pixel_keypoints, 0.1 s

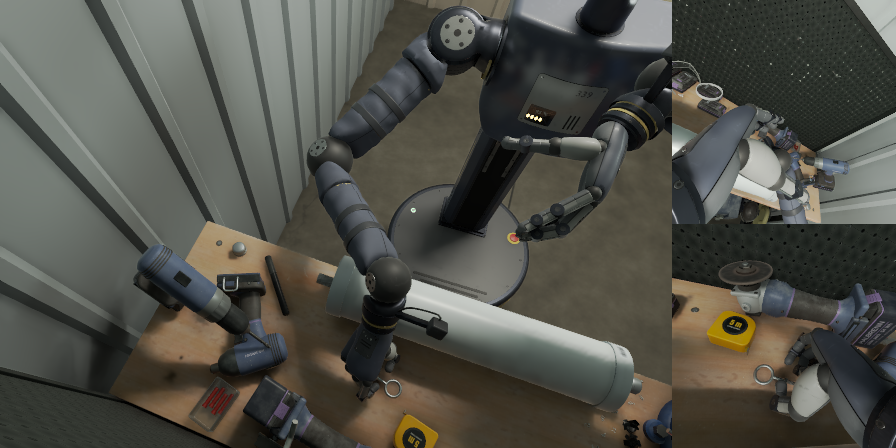R 85 284 816, 29 59 75, -63 71 -31, 13, tips 17 27 107, 17 67 107, 6 44 75, -10 40 66, -21 39 60. L 231 -50 563, -96 14 26, -5 -95 31, 96, tips 15 12 123, 21 -106 124, 4 -106 125, -13 -107 122, -28 -104 102. Camera 881, 1 -46 -89

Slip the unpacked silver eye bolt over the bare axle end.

R531697502552718504540745502t501500499i500500500m500500500r500500500l500500500 L787416500
